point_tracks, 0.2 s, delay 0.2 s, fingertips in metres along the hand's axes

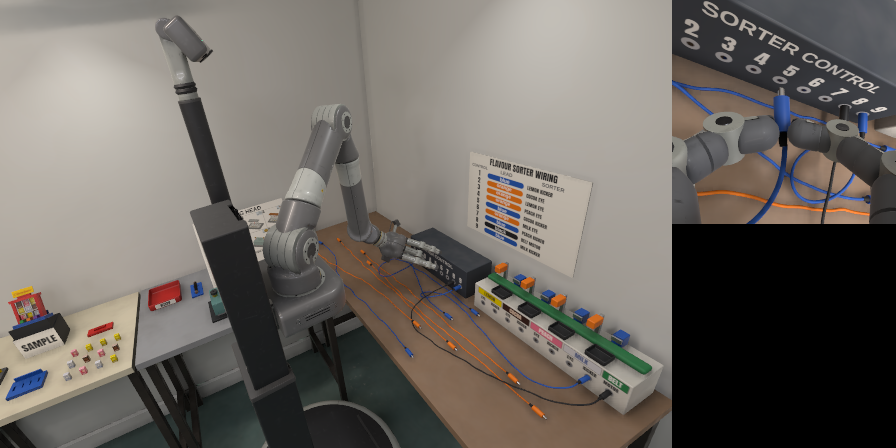R 314 135 1349, 82 42 38, 45 -9 -89, 5, tips 0 -16 158, 30 95 176, 0 13 160, -30 108 170. Base. Camera 882, -14 -88 -45
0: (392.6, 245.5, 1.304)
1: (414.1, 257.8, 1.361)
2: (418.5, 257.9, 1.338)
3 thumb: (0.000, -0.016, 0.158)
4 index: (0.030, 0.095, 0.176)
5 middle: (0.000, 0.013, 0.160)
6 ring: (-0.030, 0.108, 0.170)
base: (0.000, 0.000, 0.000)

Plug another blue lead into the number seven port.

0: (404.1, 260.4, 1.290)
1: (428.7, 274.4, 1.325)
2: (431.5, 274.8, 1.305)
3 thumb: (0.000, -0.009, 0.154)
4 index: (0.030, 0.094, 0.176)
5 middle: (0.000, 0.003, 0.155)
6 ring: (-0.030, 0.109, 0.169)
